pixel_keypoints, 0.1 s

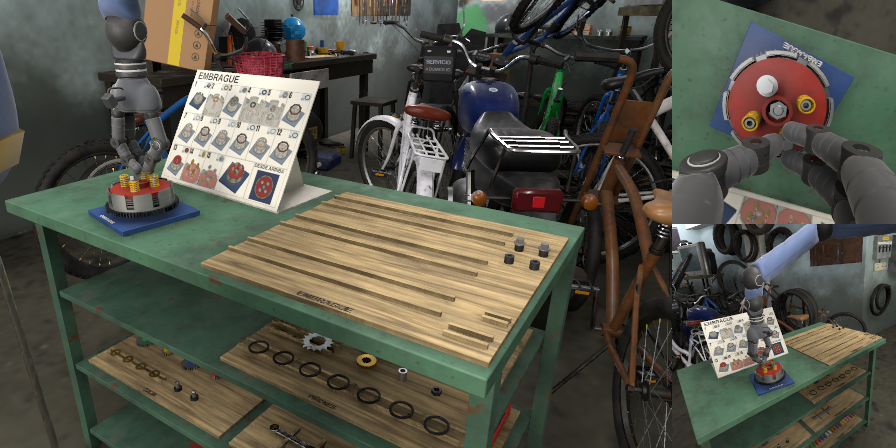R -406 -129 1116, -1 93 38, -92 -15 35, 0, tips 0 -12 176, 15 8 177, -15 8 177. Base. Camera 403, 0 -93 -37

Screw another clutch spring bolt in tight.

R302326501313412501306410501t500506499i500496496m500501500
